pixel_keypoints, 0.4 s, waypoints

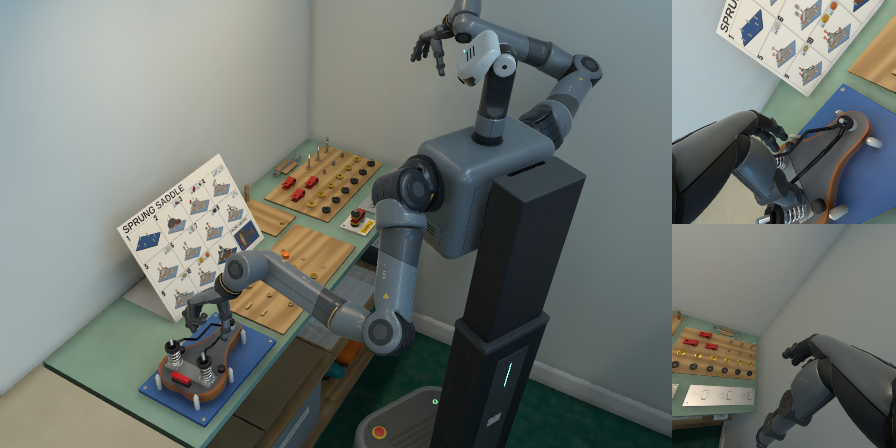R 273 -471 1890, -3 79 62, -54 -53 65, 96, tips 17 -13 122, 29 106 123, 6 107 125, -18 107 121. L -305 253 1534, -10 95 30, 89 22 -39, 68, tips 17 -2 124, 28 -92 125, 6 -82 123, -13 -40 67. Base. Camera 1287, 3 -79 -62

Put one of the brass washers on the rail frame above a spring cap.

R596201500 L374587500389665499357647501t500514499i501486498m500538456r500500501 B500500500
